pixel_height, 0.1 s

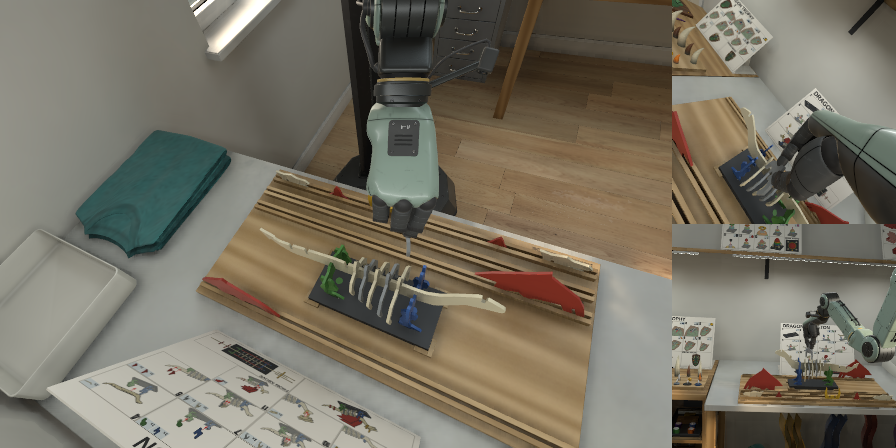R 43 421 265, -6 100 -3, -10 -4 -99, 2, tips 20 40 149, 22 69 150, 8 54 76, -14 51 68. Base. Camera 656, -12 84 53, 99 14 0

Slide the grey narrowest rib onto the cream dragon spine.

R374225236500528501498t502509498i501491497m500500500r500500500 B500500500
